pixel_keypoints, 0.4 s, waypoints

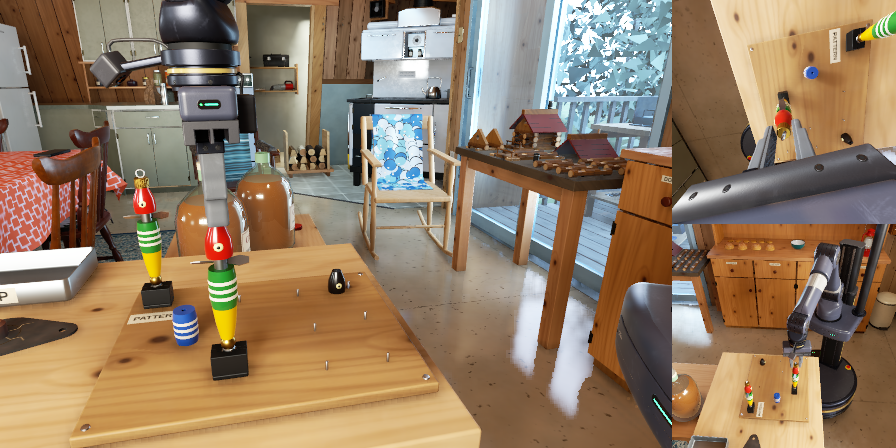R -123 -15 441, 1 95 31, -32 -29 90, 25. Camera 320, 0 -95 -31

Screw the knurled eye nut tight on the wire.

R369294499399480527363473474
